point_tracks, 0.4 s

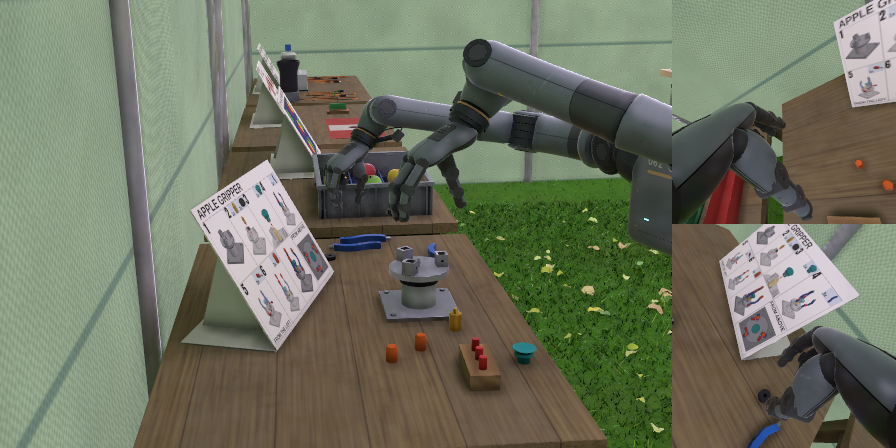R 25 -57 1918, 3 96 28, -86 16 -48, 29, tips 17 15 123, 26 77 125, 6 44 75, -13 40 67. L 147 -30 1293, 2 96 29, 92 -13 36, 96, tips 17 13 122, 29 -106 123, 6 -107 125, -18 -107 121. Base. Camera 1510, -2 -96 -29
0: (344.3, 148.8, 1.884)
1: (354.2, 197.2, 1.930)
2: (336.6, 200.3, 1.907)
3: (0.017, 0.015, 0.123)
4: (0.026, 0.077, 0.125)
5: (0.006, 0.044, 0.075)
6: (-0.013, 0.040, 0.067)
10: (427.8, 129.6, 1.258)
11: (458.4, 199.7, 1.314)
12: (394.4, 208.7, 1.272)
13: (0.017, 0.013, 0.122)
14: (0.029, -0.106, 0.123)
15: (0.006, -0.107, 0.125)
16: (-0.018, -0.107, 0.121)
base: (0.000, 0.000, 0.000)

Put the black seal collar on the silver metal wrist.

0: (327.2, 174.5, 1.921)
1: (336.7, 221.6, 1.966)
2: (319.4, 224.8, 1.941)
5: (0.006, 0.044, 0.076)
6: (-0.013, 0.041, 0.067)
10: (427.9, 129.7, 1.258)
11: (458.5, 199.7, 1.314)
12: (394.5, 208.7, 1.272)
